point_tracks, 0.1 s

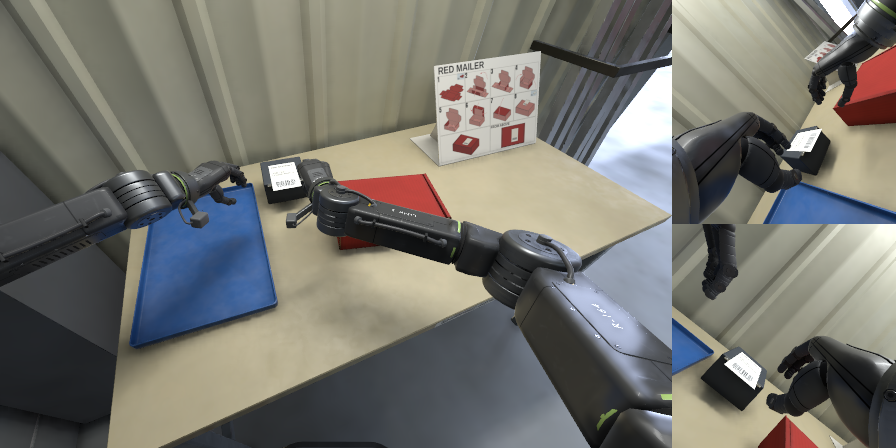R -70 -94 647, -20 10 97, -26 -96 5, 30, tips 13 19 104, 17 61 105, 4 61 105, -10 61 102, -23 63 92. L -214 -70 598, 20 29 94, -37 91 -20, 29, tips 13 -19 104, 18 -60 105, 3 -60 105, -11 -61 102, -23 -63 92. Base. Head 0 47. Camera 1335, 0 -68 -73
0: (311.0, 167.2, 0.530)
1: (307.7, 192.8, 0.646)
2: (302.2, 172.5, 0.648)
3: (0.013, 0.019, 0.104)
4: (0.017, 0.061, 0.105)
5: (0.004, 0.061, 0.105)
6: (-0.010, 0.061, 0.102)
7: (-0.023, 0.063, 0.092)
10: (198.8, 163.5, 0.486)
11: (230.4, 200.8, 0.594)
12: (240.5, 180.8, 0.603)
13: (0.013, -0.019, 0.104)
14: (0.018, -0.060, 0.105)
15: (0.003, -0.060, 0.105)
16: (-0.011, -0.061, 0.102)
17: (-0.023, -0.063, 0.092)
base: (0.000, 0.000, 0.000)
head: (0.002, 0.822)

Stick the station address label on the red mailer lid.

0: (290.7, 174.5, 0.552)
1: (291.1, 193.4, 0.671)
2: (287.0, 174.6, 0.670)
4: (0.017, 0.060, 0.105)
5: (0.004, 0.060, 0.105)
6: (-0.011, 0.061, 0.102)
7: (-0.023, 0.062, 0.092)
10: (198.6, 163.5, 0.486)
11: (230.3, 200.9, 0.593)
12: (240.4, 180.8, 0.603)
13: (0.013, -0.018, 0.104)
14: (0.017, -0.060, 0.105)
15: (0.003, -0.061, 0.105)
17: (-0.023, -0.062, 0.092)
head: (-0.001, 0.822)
